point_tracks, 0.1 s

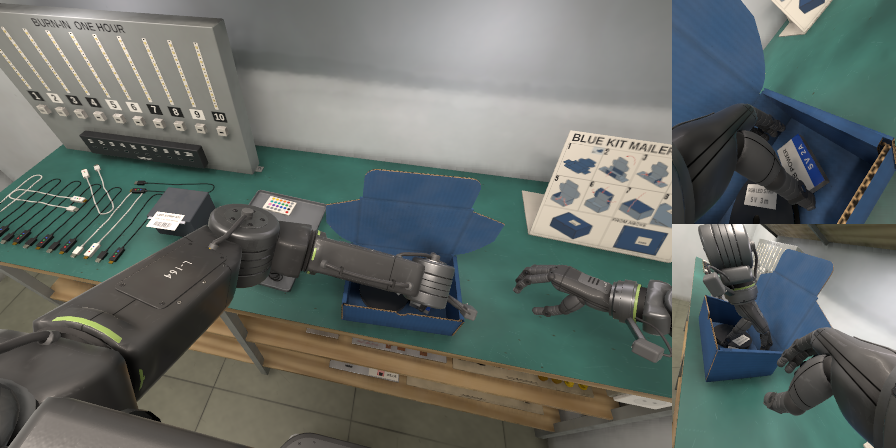R 357 138 558, -40 49 77, -55 -80 23, 34, tips 13 16 105, 18 63 105, 4 63 105, -11 64 102, -23 65 92. L 207 145 668, 1 64 77, -49 67 -56, 81, tips 13 8 104, 18 -85 106, 3 -86 105, -11 -87 102, -23 -83 88. Base. Head 12 50. Camera 1450, 0 -64 -77
0: (598.3, 274.1, 0.466)
1: (539.0, 310.6, 0.552)
2: (518.4, 285.3, 0.564)
3: (0.013, 0.016, 0.105)
4: (0.018, 0.063, 0.105)
5: (0.004, 0.063, 0.105)
6: (-0.011, 0.064, 0.102)
7: (-0.023, 0.065, 0.092)
10: (443.4, 258.6, 0.576)
11: (421.3, 307.5, 0.640)
12: (435.6, 271.2, 0.696)
13: (0.013, 0.008, 0.104)
14: (0.018, -0.085, 0.106)
15: (0.003, -0.086, 0.105)
16: (-0.011, -0.087, 0.102)
17: (-0.023, -0.083, 0.088)
base: (0.000, 0.000, 0.000)
head: (0.208, 0.873)

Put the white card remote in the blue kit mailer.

0: (598.3, 274.2, 0.465)
1: (539.0, 310.6, 0.552)
2: (518.3, 285.3, 0.564)
4: (0.018, 0.062, 0.105)
6: (-0.011, 0.063, 0.102)
10: (445.6, 244.3, 0.530)
11: (421.5, 298.6, 0.594)
12: (436.8, 260.5, 0.650)
14: (0.018, -0.087, 0.105)
16: (-0.010, -0.086, 0.102)
17: (-0.023, -0.086, 0.086)
